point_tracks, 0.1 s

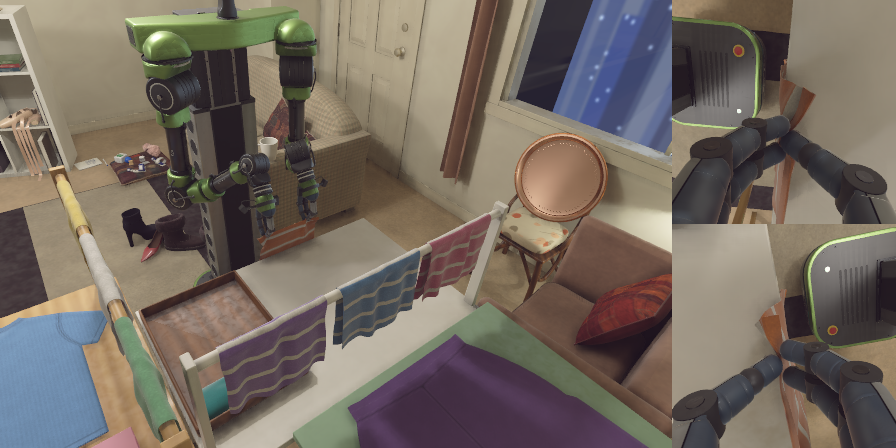R -236 26 1438, -6 79 61, -52 -55 65, 0, tips 0 -10 145, 12 6 147, -12 6 147. L -103 -29 1522, -6 79 61, 60 52 -61, 0, tips 0 6 146, 12 -4 148, -12 -5 147. Base. Camera 1004, 5 -80 -59
0: (264.1, 201.7, 1.364)
1: (266.8, 232.2, 1.431)
2: (264.3, 228.9, 1.444)
3: (0.000, -0.010, 0.145)
4: (0.012, 0.006, 0.147)
5: (-0.012, 0.006, 0.147)
10: (307.3, 186.8, 1.449)
11: (308.0, 216.3, 1.516)
12: (304.9, 213.5, 1.528)
13: (0.000, 0.006, 0.146)
14: (0.012, -0.004, 0.148)
15: (-0.012, -0.005, 0.147)
base: (0.000, 0.000, 0.000)

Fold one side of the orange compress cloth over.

0: (271.6, 206.6, 1.328)
1: (273.5, 237.5, 1.396)
2: (270.9, 233.9, 1.409)
3: (0.000, 0.012, 0.134)
4: (0.012, -0.012, 0.138)
5: (-0.012, -0.012, 0.139)
10: (315.5, 191.1, 1.413)
11: (315.7, 220.9, 1.481)
12: (312.4, 217.9, 1.493)
13: (0.000, -0.018, 0.133)
14: (0.012, 0.017, 0.137)
15: (-0.012, 0.013, 0.137)
